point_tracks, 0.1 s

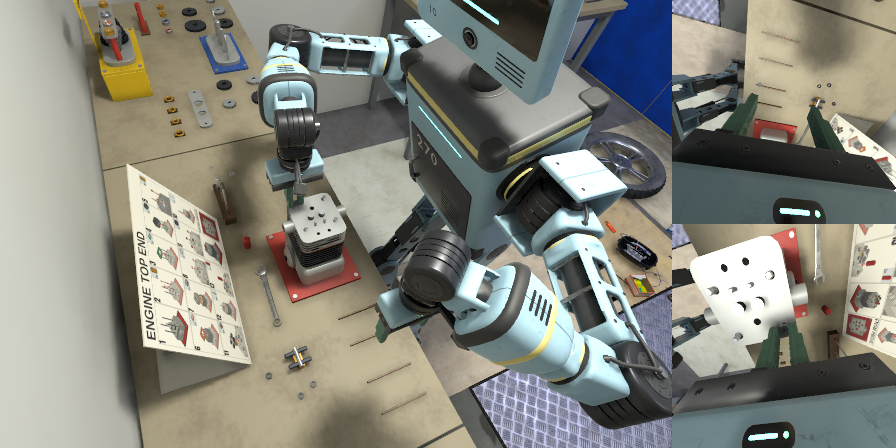R -92 -54 898, -8 59 80, -92 28 -29, 14. L 113 175 682, -9 59 81, -91 28 -30, 70. Base. Camera 920, 8 -59 -81
0: (293.8, 160.9, 0.802)
1: (301.1, 197.1, 0.903)
2: (286.9, 201.0, 0.893)
10: (418.8, 294.4, 0.586)
11: (377.7, 335.0, 0.669)
12: (423.0, 316.0, 0.696)
base: (0.000, 0.000, 0.000)

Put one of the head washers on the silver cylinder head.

0: (293.7, 162.8, 0.806)
1: (298.2, 199.3, 0.905)
2: (289.8, 201.6, 0.900)
10: (418.7, 294.3, 0.586)
11: (377.6, 334.9, 0.669)
12: (422.9, 316.0, 0.696)
